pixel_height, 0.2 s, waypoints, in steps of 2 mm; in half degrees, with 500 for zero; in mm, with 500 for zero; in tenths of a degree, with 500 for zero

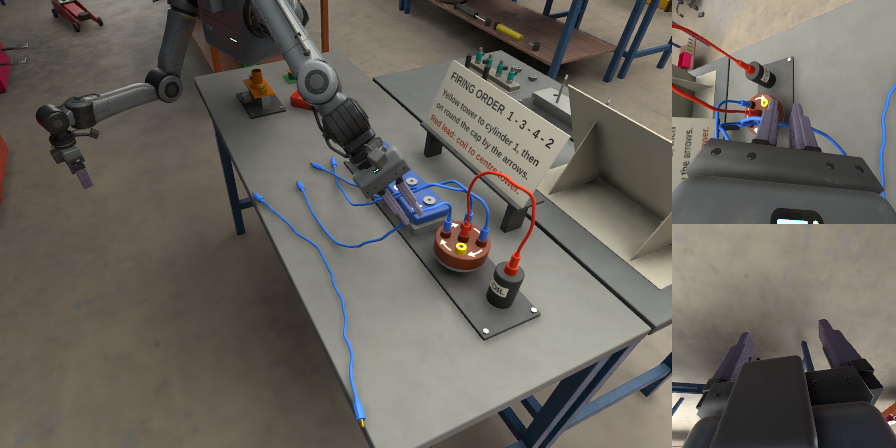R -824 880 1155, 0 100 0, -67 0 74, 94. L 139 566 626, 59 70 -40, -80 56 -21, 20. Base. Camera 1553, 0 69 73, 100 0 0

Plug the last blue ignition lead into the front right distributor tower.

R080176336 L404226489517534488500 B500500500
